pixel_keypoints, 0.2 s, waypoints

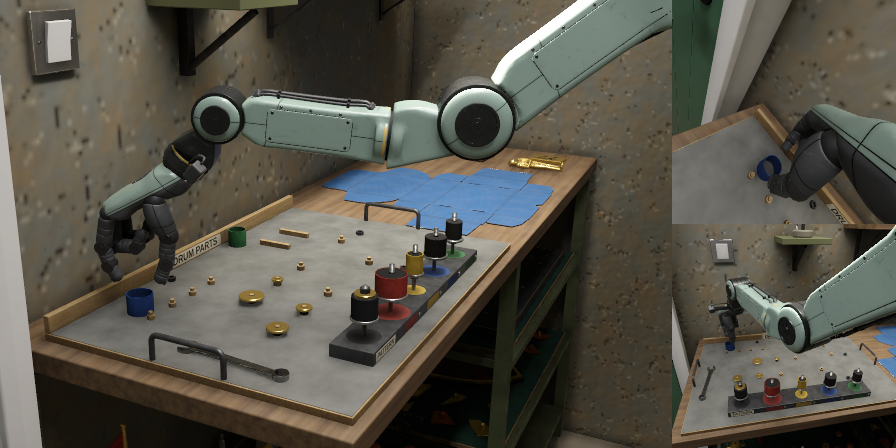R -285 68 1192, -2 95 31, -99 -5 10, 29, tips 19 23 149, 20 89 150, 8 53 90, -13 48 79. Base. Camera 514, 1 -95 -31

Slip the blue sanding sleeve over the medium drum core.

R298466504321586504286583504t500499500m500500500r500500500 B500500500
